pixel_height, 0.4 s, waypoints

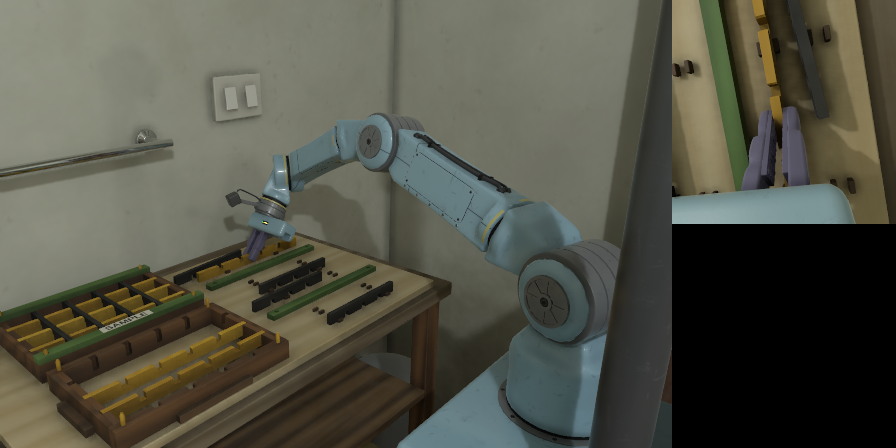R -187 467 1144, -42 79 -45, -74 0 67, 7. Base. Camera 500, 0 33 94, 100 1 0

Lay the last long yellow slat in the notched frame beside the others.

R247234077500499500493 B500501500
